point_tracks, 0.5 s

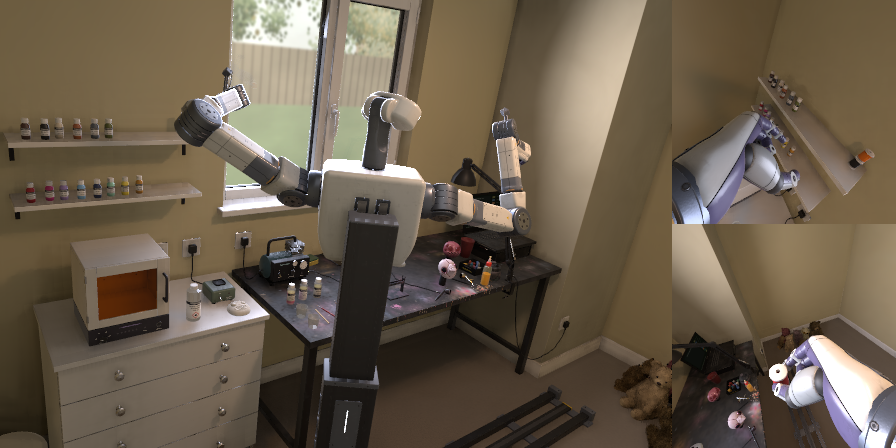R 673 -245 1968, -9 42 90, 99 10 5, 4, tips 16 34 124, 16 60 125, 6 45 62, -10 43 56, -22 42 51. L -489 -374 1782, -38 21 90, 92 -3 39, 30, tips 15 -16 124, 15 -78 126, 6 -44 74, -10 -40 66, -21 -39 59. Base. Camera 1097, 11 -94 -33
0: (523.9, 141.2, 1.860)
1: (507.6, 158.6, 1.967)
2: (513.7, 159.3, 1.969)
3: (0.016, 0.034, 0.124)
4: (0.016, 0.060, 0.125)
5: (0.006, 0.045, 0.062)
6: (-0.010, 0.043, 0.056)
7: (-0.022, 0.042, 0.051)
10: (198.7, 100.3, 1.674)
11: (201.2, 115.5, 1.791)
12: (186.3, 114.7, 1.772)
13: (0.015, -0.016, 0.124)
14: (0.015, -0.078, 0.126)
15: (0.006, -0.044, 0.074)
16: (-0.010, -0.040, 0.066)
17: (-0.021, -0.039, 0.059)
base: (0.000, 0.000, 0.000)

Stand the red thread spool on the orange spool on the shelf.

0: (523.9, 141.2, 1.859)
1: (508.1, 158.6, 1.967)
2: (513.2, 159.2, 1.968)
3: (0.017, 0.045, 0.121)
4: (0.018, 0.048, 0.122)
5: (0.006, 0.045, 0.063)
6: (-0.010, 0.042, 0.056)
10: (198.7, 100.3, 1.673)
11: (201.1, 115.5, 1.791)
12: (186.3, 114.7, 1.771)
17: (-0.022, -0.039, 0.059)
base: (-0.013, 0.019, 0.228)
